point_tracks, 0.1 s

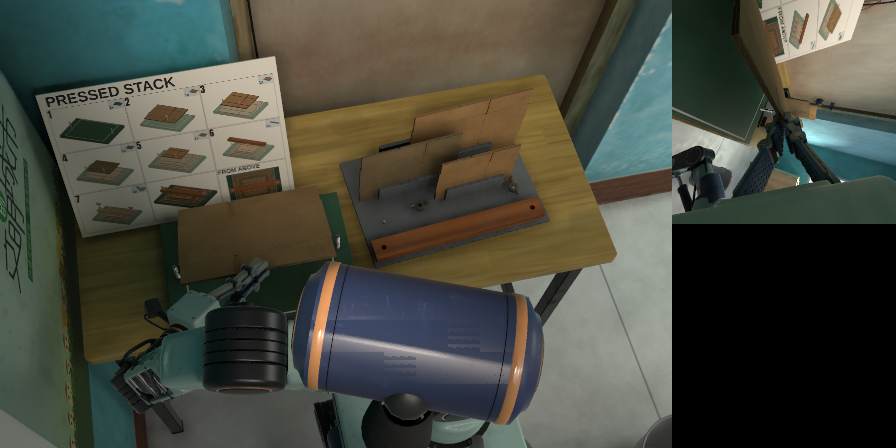R -134 80 1361, 54 -54 65, -10 -80 -59, 4. Camera 2163, 0 -45 -89
0: (210.3, 314.3, 1.283)
1: (256.7, 276.0, 1.368)
2: (254.5, 265.1, 1.354)

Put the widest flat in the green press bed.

0: (215.6, 336.7, 1.325)
1: (258.8, 291.3, 1.402)
2: (257.3, 283.7, 1.387)
